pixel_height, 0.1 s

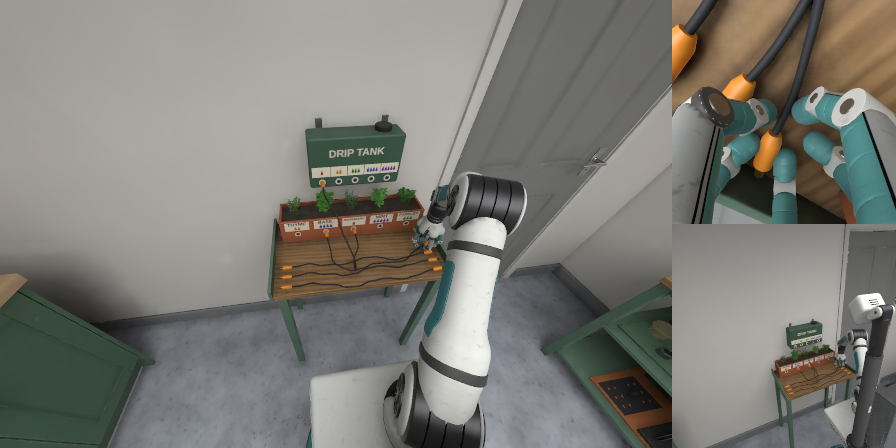R 374 716 644, 0 100 6, 3 -6 100, 30, tips 0 -22 146, 22 -7 147, 13 19 147, -13 19 147, -25 -8 147. Base. Camera 732, 0 68 73, 100 0 0

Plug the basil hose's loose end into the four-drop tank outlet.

R422243012500500500491t500503500i495502500m497496500r503494499l498500500 B500500500
